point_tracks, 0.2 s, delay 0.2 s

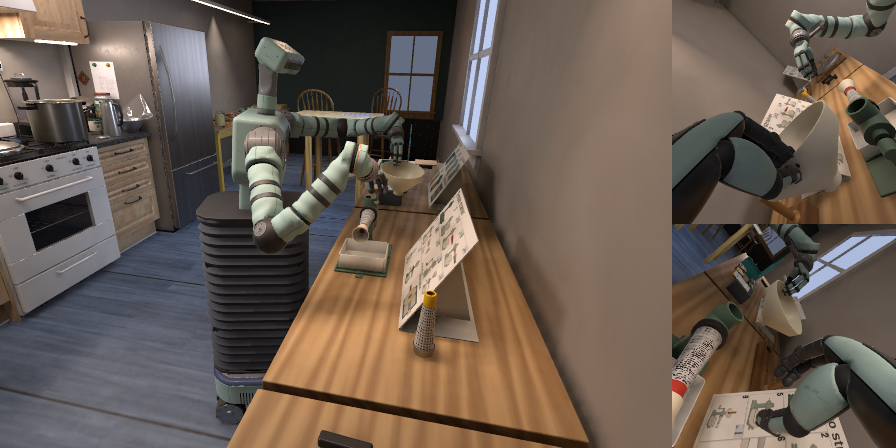R 128 -81 1096, 29 80 53, 43 -60 67, 35, tips 12 15 104, 20 64 106, 6 63 105. L 227 -230 1415, -1 100 -1, -11 0 99, 0, tips 13 -34 103, 20 -43 105, 5 -43 105. Base. Camera 598, 2 -93 -37
0: (368.7, 158.7, 1.032)
1: (375.3, 200.6, 1.077)
2: (382.1, 190.1, 1.114)
3: (0.012, 0.015, 0.104)
4: (0.020, 0.064, 0.106)
5: (0.006, 0.063, 0.105)
10: (395.7, 130.1, 1.415)
11: (394.6, 162.4, 1.425)
12: (396.1, 161.5, 1.405)
13: (0.013, -0.034, 0.103)
14: (0.020, -0.043, 0.105)
15: (0.005, -0.043, 0.105)
base: (0.000, 0.000, 0.000)

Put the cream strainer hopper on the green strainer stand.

0: (368.7, 158.6, 1.032)
1: (375.3, 200.5, 1.077)
2: (382.1, 190.0, 1.114)
10: (378.0, 125.9, 1.364)
11: (375.5, 158.6, 1.358)
12: (375.5, 156.8, 1.338)
13: (0.018, -0.068, 0.081)
14: (0.014, -0.021, 0.093)
15: (0.003, -0.023, 0.091)
